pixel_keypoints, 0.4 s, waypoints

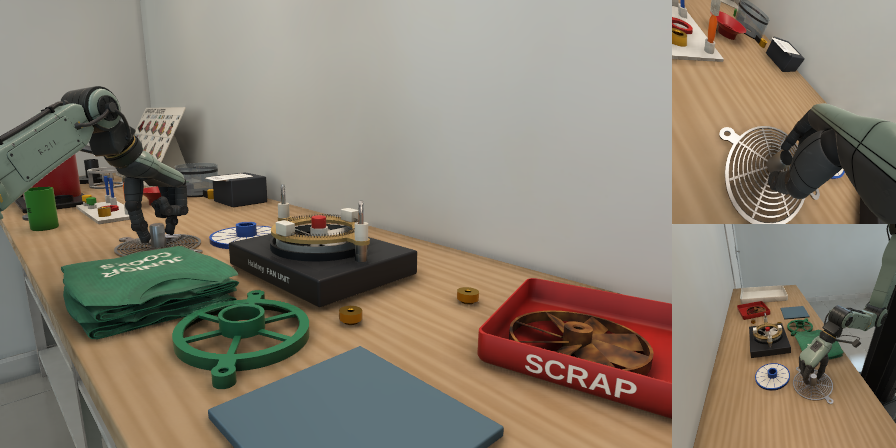R -351 11 949, 1 97 24, 49 -21 85, 23, tips 20 27 149, 20 86 150, 8 52 89, -13 48 80. Base. Camera 269, -2 -97 -24

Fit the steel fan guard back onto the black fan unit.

R316416500315510504330504497t499505500i500495500m500500500r500500500 B500500500
